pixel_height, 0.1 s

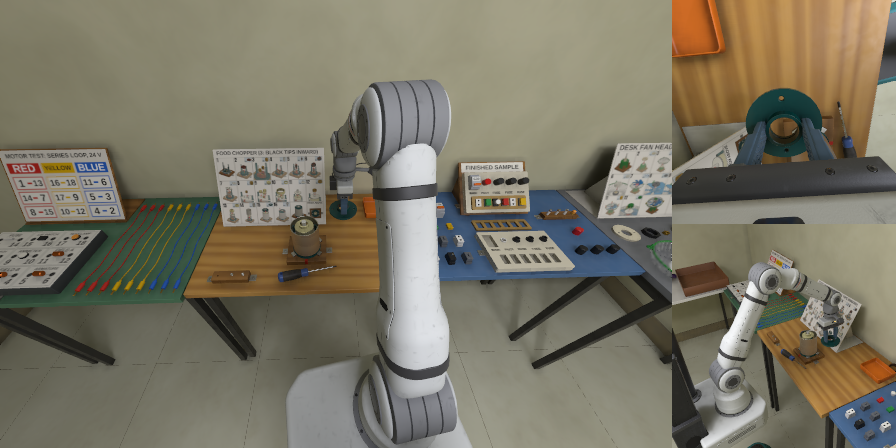R 25 535 621, 0 100 1, 3 1 -100, 43. Base. Camera 710, 0 71 71, 100 0 0

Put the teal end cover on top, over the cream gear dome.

R329204195500500500490 B500500500
